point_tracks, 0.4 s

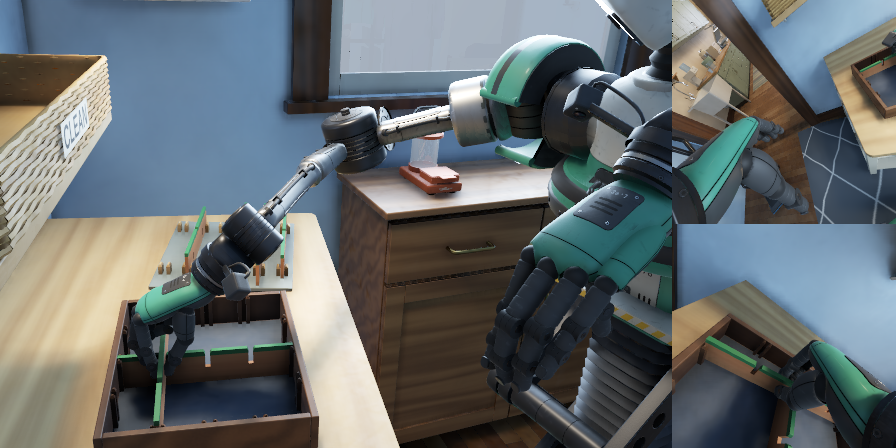R -234 191 856, -14 93 34, -98 -8 -19, 0, tips 13 38 124, 20 52 126, 2 53 125, -10 43 56, -22 42 51. L 175 94 516, -4 92 39, 87 -16 46, 96, tips 15 12 123, 21 -106 124, 4 -106 125, -13 -107 122, -28 -104 102. Camera 569, 4 -92 -38
0: (164.0, 285.4, 0.814)
1: (167.5, 366.0, 0.857)
2: (151.9, 365.5, 0.854)
3: (0.013, 0.038, 0.124)
4: (0.020, 0.052, 0.126)
5: (0.002, 0.053, 0.125)
6: (-0.010, 0.043, 0.056)
7: (-0.022, 0.042, 0.051)
10: (580.1, 200.7, 0.469)
11: (600.4, 322.8, 0.543)
12: (497.2, 357.8, 0.489)
13: (0.015, 0.012, 0.123)
14: (0.021, -0.106, 0.124)
15: (0.004, -0.106, 0.125)
16: (-0.013, -0.107, 0.122)
17: (-0.028, -0.104, 0.102)

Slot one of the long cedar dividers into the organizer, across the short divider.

0: (164.5, 293.4, 0.820)
1: (167.8, 373.1, 0.863)
2: (152.4, 372.6, 0.859)
3: (0.018, 0.068, 0.110)
4: (0.019, 0.034, 0.118)
5: (0.005, 0.039, 0.117)
7: (-0.021, 0.042, 0.050)
10: (579.4, 200.1, 0.470)
11: (599.8, 322.3, 0.544)
12: (496.6, 357.1, 0.490)
